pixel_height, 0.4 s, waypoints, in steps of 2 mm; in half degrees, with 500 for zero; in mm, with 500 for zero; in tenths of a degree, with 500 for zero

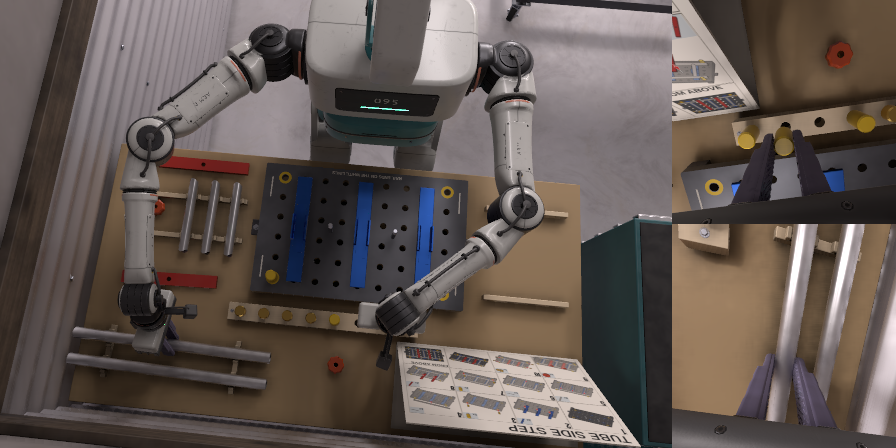R -389 1261 27, -4 95 -30, -12 -31 -94, 25. L 103 1201 73, 0 100 0, -100 0 10, 24. Base. Camera 2110, -1 97 24, 100 1 0

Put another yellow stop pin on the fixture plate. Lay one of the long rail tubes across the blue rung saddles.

R170343424500500500475 L414306470500500500476 B500500500
